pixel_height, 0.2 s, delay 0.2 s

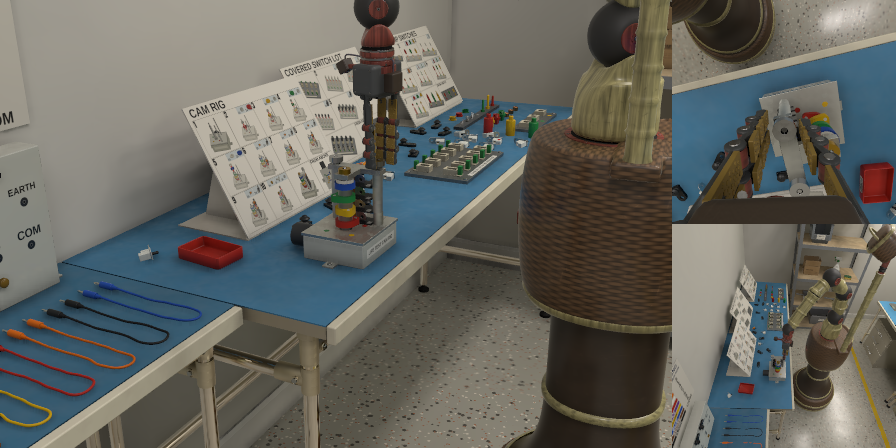R 72 420 1472, 1 100 0, -64 0 -77, 36. Base. Camera 615, -1 35 93, 100 2 0

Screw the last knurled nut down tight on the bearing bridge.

R377155195500449500500 B500500500
